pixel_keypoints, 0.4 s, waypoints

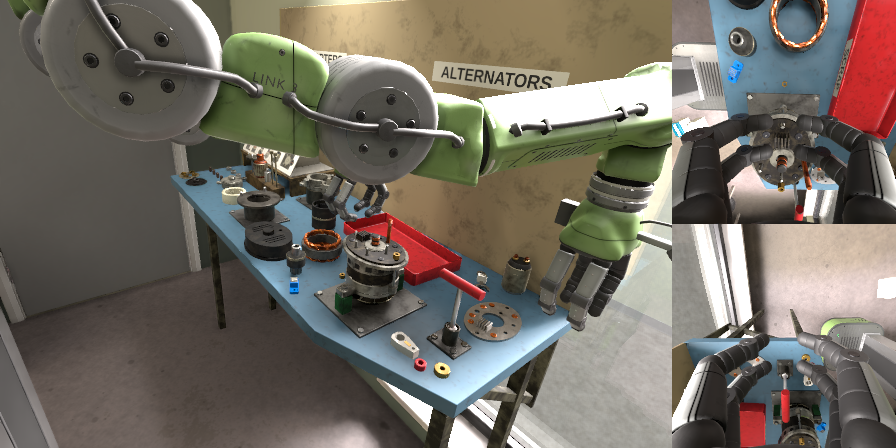R 314 109 508, -4 90 44, -81 23 -54, 31, tips 18 -23 146, 18 23 147, -18 23 147, -18 -23 147. L 40 -15 799, -5 90 44, 81 -22 54, 22, tips 18 19 131, 18 -19 131, -18 -19 131, -18 19 131. Base. Camera 500, 4 -90 -43

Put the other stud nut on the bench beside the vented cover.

R769502495745615493729633498t500500500i500500500m500500500r500499500 L559413384558502390544508392t500500500i500499500m500500500r500501500 B500500500
